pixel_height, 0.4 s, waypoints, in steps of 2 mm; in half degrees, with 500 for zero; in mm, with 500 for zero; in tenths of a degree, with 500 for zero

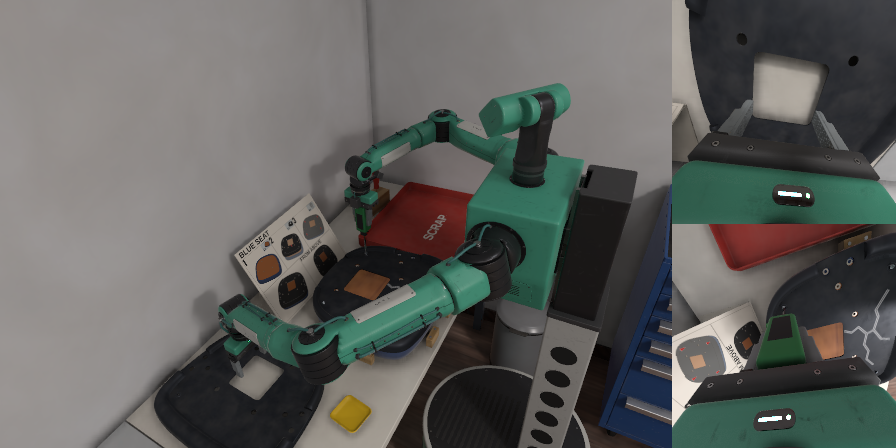R 9 904 1342, 0 100 2, 79 1 -61, 42. L -352 1059 879, 0 100 1, -56 1 -83, 88. Base. Camera 1877, -5 56 83, 100 10 0

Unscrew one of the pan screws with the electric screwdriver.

R362221482500500501490 L250360409500500500500 B500500500
